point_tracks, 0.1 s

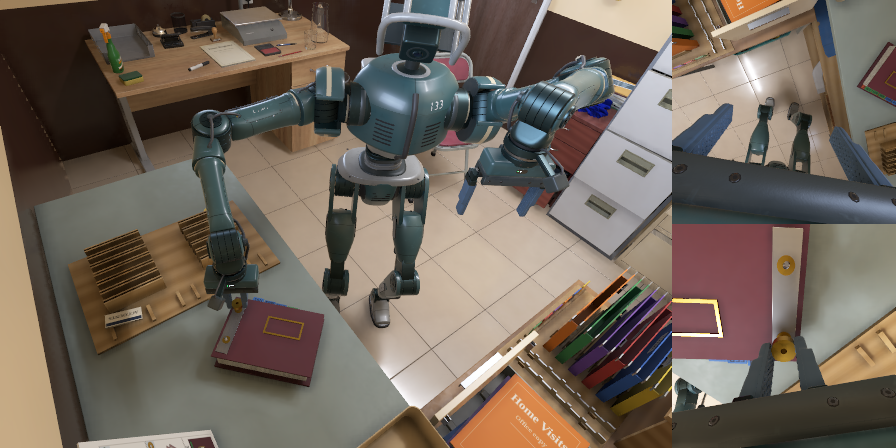R -235 186 891, -8 68 73, -99 0 -12, 24. L 295 -30 706, -8 68 73, -100 -3 -8, 110. Base. Camera 889, 8 -68 -73
0: (230.3, 271.6, 0.804)
1: (245.7, 301.1, 0.893)
2: (226.7, 301.6, 0.888)
10: (519.0, 155.0, 0.619)
11: (457.9, 205.8, 0.701)
12: (524.1, 207.9, 0.712)
base: (0.000, 0.000, 0.000)

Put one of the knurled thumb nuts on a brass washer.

0: (230.1, 272.3, 0.804)
1: (240.4, 301.8, 0.892)
2: (231.7, 302.0, 0.890)
